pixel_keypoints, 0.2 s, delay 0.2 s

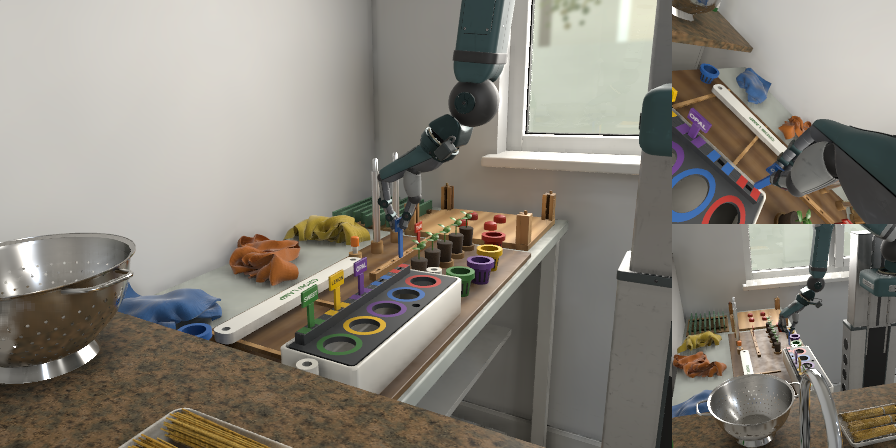R 109 -5 947, 1 95 31, -84 -16 52, 0, tips 15 39 124, 20 53 126, 4 54 125. Base. Camera 427, -4 -97 -26

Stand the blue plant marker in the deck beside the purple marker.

R563392501567496501556493501t502512496i500490496m500497498 B569500501
